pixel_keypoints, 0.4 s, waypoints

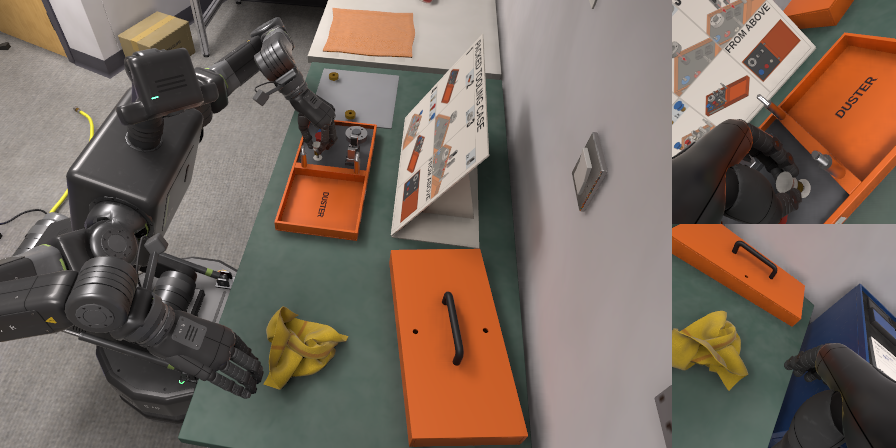R -177 212 752, -1 64 77, 99 13 -10, 96, tips 15 -12 123, 21 106 124, 4 106 125, -13 107 122, -28 104 102. L -47 -191 1211, -1 64 77, -91 -32 26, 11, tips 16 -33 124, 24 -58 125, 7 -60 125, -10 -43 56, -22 -42 51. Base. Camera 862, 0 -64 -77

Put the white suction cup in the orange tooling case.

R367650500346699500419717500 L479327508476385506483388509t502485495i498508498m499507497r500500500l500500500 B500500500
